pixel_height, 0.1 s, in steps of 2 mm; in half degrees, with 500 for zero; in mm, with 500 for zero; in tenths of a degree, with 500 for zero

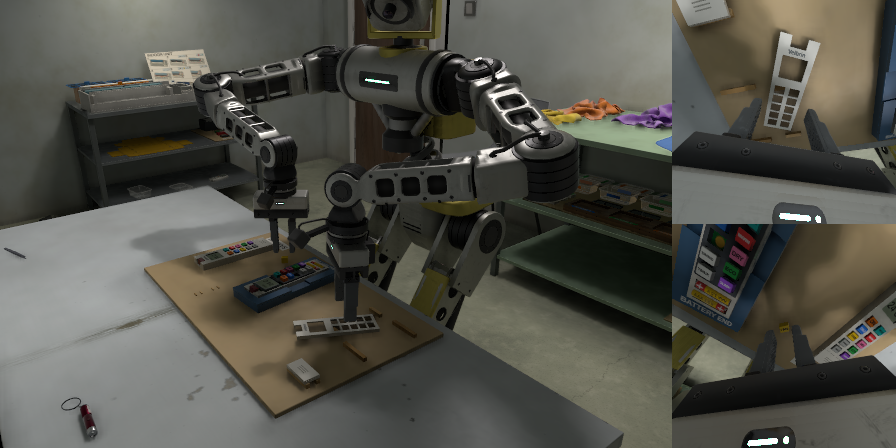R -123 487 1074, 0 100 0, -100 0 4, 23. L 5 477 811, -4 100 -3, -20 2 98, 60. Base. Camera 1250, -1 38 93, 100 2 0

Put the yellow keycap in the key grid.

R283245381 L344308381499500499500 B500500500
